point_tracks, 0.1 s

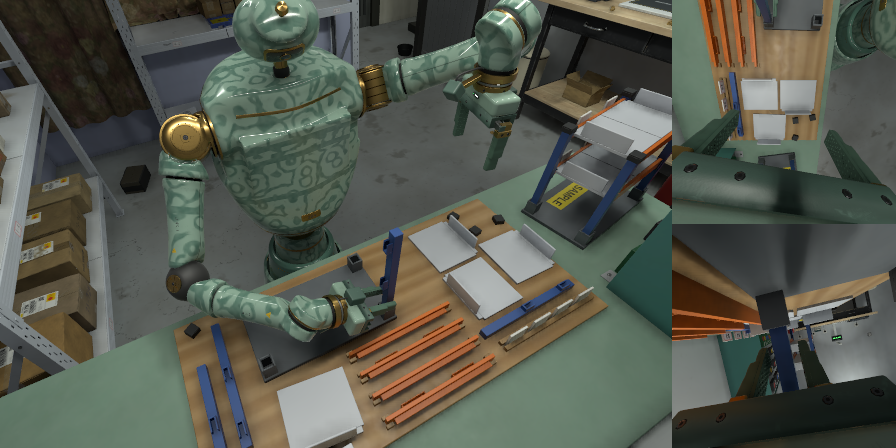R 112 170 830, 86 -9 50, -44 -63 64, 36. L 267 -152 700, 3 69 72, -25 -69 68, 110. Base. Camera 813, -5 -70 -71
0: (339.4, 308.0, 0.770)
1: (390.6, 306.7, 0.812)
2: (377.6, 288.0, 0.848)
10: (490.0, 84.7, 0.614)
11: (456.8, 127.5, 0.744)
12: (490.9, 164.2, 0.656)
base: (0.000, 0.000, 0.000)

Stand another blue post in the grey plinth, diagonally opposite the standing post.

0: (337.0, 307.9, 0.765)
1: (388.5, 306.7, 0.807)
2: (375.6, 287.9, 0.843)
10: (490.0, 84.7, 0.614)
11: (456.8, 127.5, 0.744)
12: (491.0, 164.2, 0.656)
